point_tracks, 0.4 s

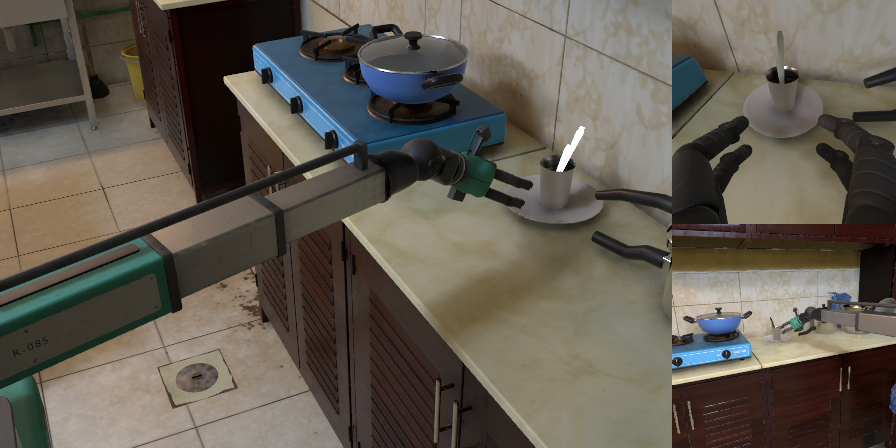R 320 -76 1559, 72 13 68, 59 41 -70, 76, tips 18 -46 147, 18 46 146, -18 46 146, -18 -47 147. Camera 871, -4 -85 -53
0: (465.1, 171.6, 1.477)
1: (485.4, 173.6, 1.593)
2: (522.5, 192.5, 1.526)
3: (0.018, -0.046, 0.147)
4: (0.018, 0.046, 0.146)
5: (-0.018, 0.046, 0.146)
6: (-0.018, -0.047, 0.147)

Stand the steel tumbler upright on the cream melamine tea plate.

done
